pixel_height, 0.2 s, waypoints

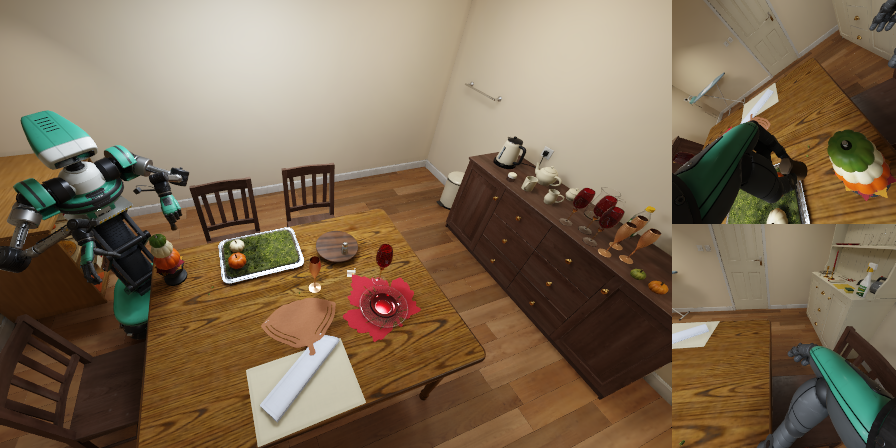R -927 1079 833, 58 82 -3, -5 0 -100, 96, tips 15 -23 117, 21 117 118, 4 117 119, -13 118 115, -28 115 95. L -746 1041 1088, 0 100 -1, -52 1 86, 9, tips 15 -27 124, 16 -58 125, 6 -45 62, -10 -43 56, -22 -42 50. Base. Camera 1414, 3 68 73, 100 -5 0

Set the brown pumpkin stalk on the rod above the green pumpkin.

R109267335t500500500i500500500m500500500r500500500l500500500 L162222390501497500491t501489498i501510497m500500500r499500501l501500500 B500500500
